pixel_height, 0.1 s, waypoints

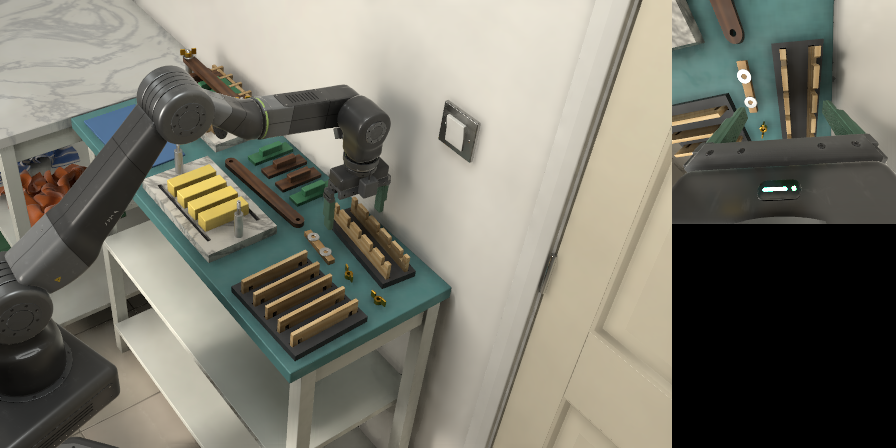R 121 1150 1326, 0 100 0, 86 1 52, 110. Base. Camera 1234, 5 66 75, 100 -7 0

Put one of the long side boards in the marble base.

R357214084501501499500 B500500500
